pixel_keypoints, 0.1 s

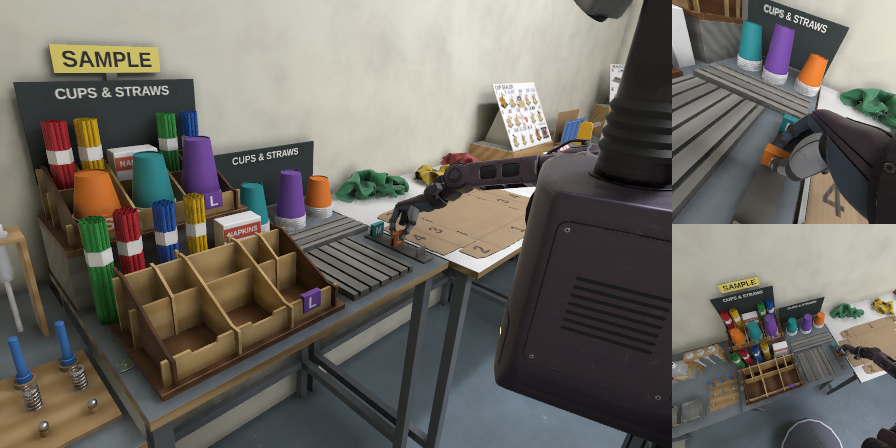R 155 25 1065, -34 94 9, -69 -32 65, 7, tips 13 29 104, 20 49 105, 5 49 105, -8 34 50, -18 33 45. Base. Camera 452, 5 -92 -39

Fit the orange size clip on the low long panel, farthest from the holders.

R579436493565506496559502491t501510497i499495498m500495498r500501498l500501498 B500500500
